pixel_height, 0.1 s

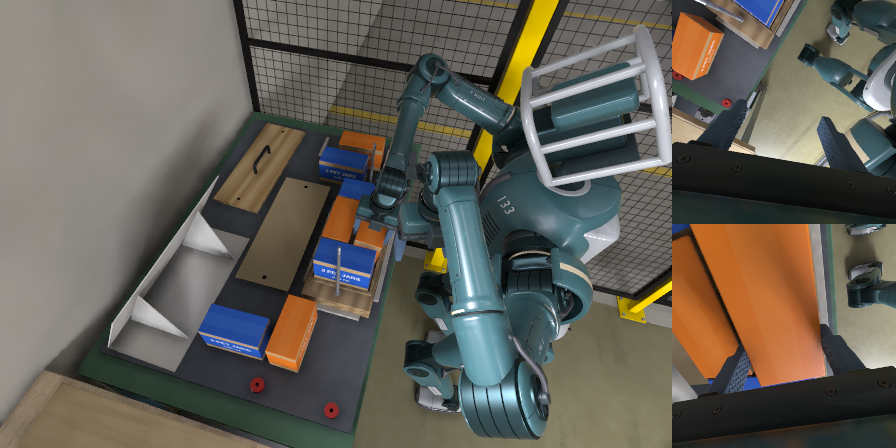R 106 835 607, -13 99 3, 95 13 -28, 74. L 171 601 396, 0 100 0, 100 0 9, 82. Base. Camera 985, 1 79 61, 100 -1 0

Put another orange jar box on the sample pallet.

R370235142500500500498 L422251384 B500500500
